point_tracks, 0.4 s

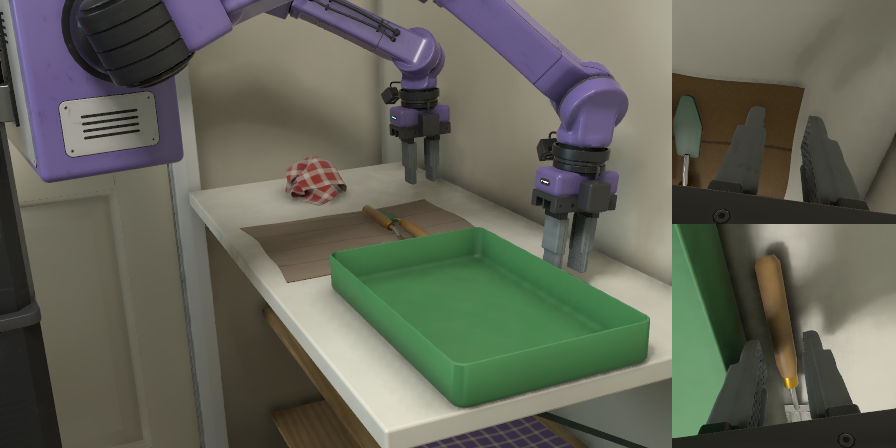R 296 49 1058, -6 96 27, 92 -5 39, 30. L 150 -87 1450, 5 95 31, 94 -16 32, 30. Base. Camera 426, -5 -95 -31
0: (577.1, 170.0, 1.026)
1: (548.3, 262.3, 1.048)
2: (579.6, 259.7, 1.067)
10: (418.5, 106.3, 1.413)
11: (432.6, 171.8, 1.458)
12: (407.3, 175.7, 1.442)
base: (0.000, 0.000, 0.000)

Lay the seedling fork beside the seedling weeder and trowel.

0: (574.5, 187.7, 1.032)
1: (545.9, 279.1, 1.054)
2: (577.1, 276.2, 1.074)
10: (418.7, 106.4, 1.413)
11: (432.7, 171.9, 1.458)
12: (407.4, 175.7, 1.442)
